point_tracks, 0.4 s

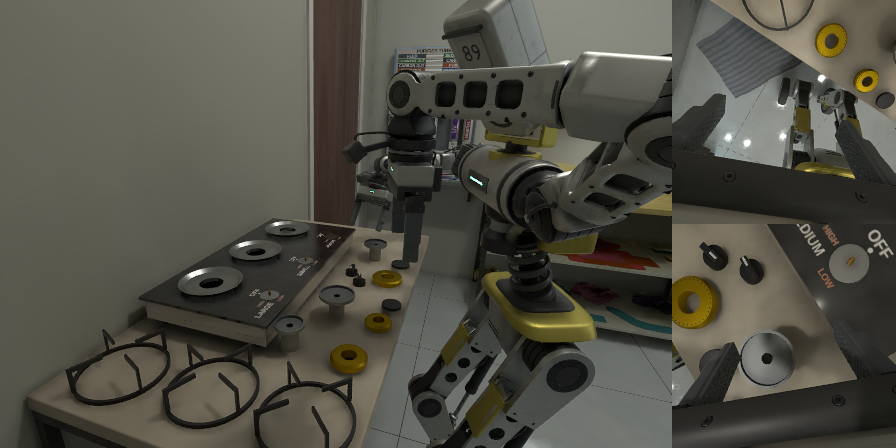R 99 1 1234, -31 95 -5, -78 -22 59, 94. L 104 22 571, -2 95 32, 2 -32 95, 110. Base. Camera 517, 2 -95 -32
0: (375.7, 189.0, 1.239)
1: (379.1, 227.2, 1.200)
2: (351.0, 219.5, 1.267)
10: (408.8, 158.9, 0.533)
11: (396.6, 223.5, 0.633)
12: (410.1, 254.0, 0.510)
base: (0.000, 0.000, 0.000)

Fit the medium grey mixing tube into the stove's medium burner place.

0: (385.9, 199.4, 1.246)
1: (390.3, 237.5, 1.205)
2: (361.1, 229.8, 1.270)
10: (408.8, 158.9, 0.533)
11: (396.6, 223.5, 0.633)
12: (410.1, 253.9, 0.510)
